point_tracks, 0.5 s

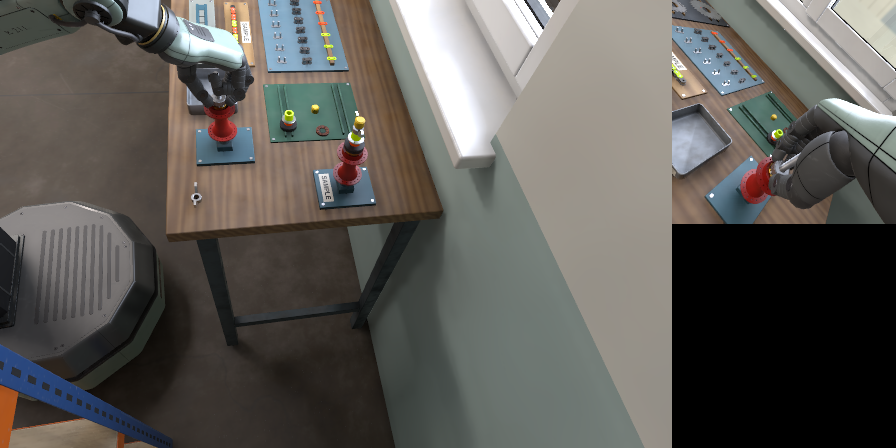R -205 -223 759, -9 51 86, 88 -35 31, 15, tips 19 38 148, 31 71 149, 8 73 149, -14 49 75. Base. Camera 1467, 13 -52 -85
0: (205.8, 33.7, 0.656)
1: (207.0, 97.2, 0.754)
2: (226.5, 91.9, 0.764)
3: (0.019, 0.038, 0.148)
4: (0.031, 0.071, 0.149)
5: (0.008, 0.073, 0.149)
6: (-0.014, 0.049, 0.075)
base: (0.000, 0.000, 0.000)

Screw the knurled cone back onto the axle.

0: (206.1, 32.5, 0.657)
1: (211.5, 94.0, 0.758)
2: (223.2, 95.8, 0.758)
3: (0.023, 0.066, 0.137)
4: (0.028, 0.058, 0.145)
5: (0.008, 0.057, 0.143)
6: (-0.014, 0.050, 0.070)
